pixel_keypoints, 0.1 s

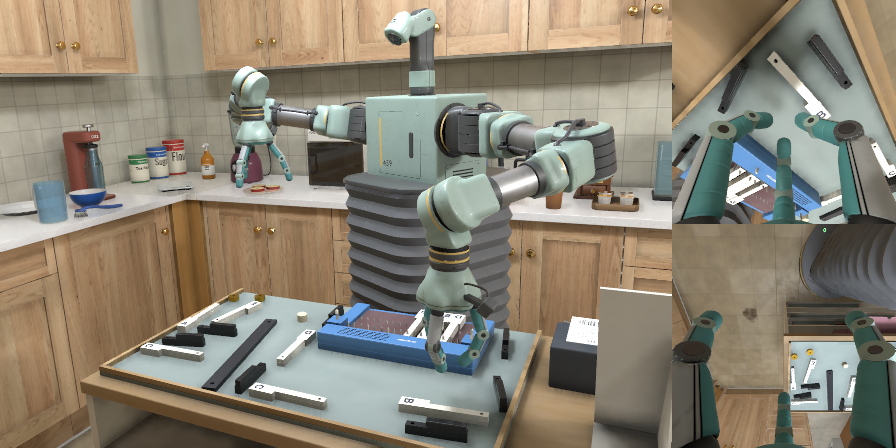R -206 -122 1528, 4 97 23, 56 17 -81, 142, tips 0 -82 147, 71 41 147, -71 41 147. L 173 206 900, 3 97 25, -57 22 -79, 30, tips 0 23 147, 20 -12 146, -20 -11 147. Base. Camera 505, -4 -97 -23

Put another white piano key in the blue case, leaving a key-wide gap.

R418361500408425500436435500 L617629466612754459619727472t500500500i500500500m499500500 B500500500
